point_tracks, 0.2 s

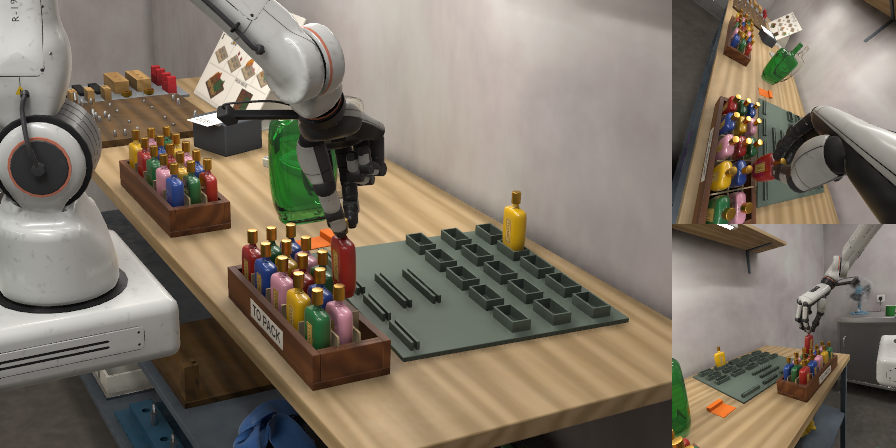R 6 -7 1567, 18 92 35, 15 -38 91, 5, tips 21 53 177, 34 79 177, 9 81 178, -14 61 80, -31 59 72. Base. Camera 742, 0 -94 -35
0: (323.2, 137.3, 1.525)
1: (337.8, 221.4, 1.556)
2: (340.4, 214.6, 1.579)
3: (0.021, 0.053, 0.177)
4: (0.034, 0.079, 0.177)
5: (0.009, 0.081, 0.178)
6: (-0.014, 0.061, 0.080)
7: (-0.031, 0.059, 0.072)
base: (0.000, 0.000, 0.000)

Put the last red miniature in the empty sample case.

0: (324.2, 140.4, 1.528)
1: (337.9, 224.1, 1.560)
2: (339.5, 219.0, 1.578)
3: (0.021, 0.063, 0.174)
4: (0.032, 0.076, 0.176)
5: (0.008, 0.073, 0.174)
6: (-0.014, 0.061, 0.079)
7: (-0.030, 0.059, 0.072)
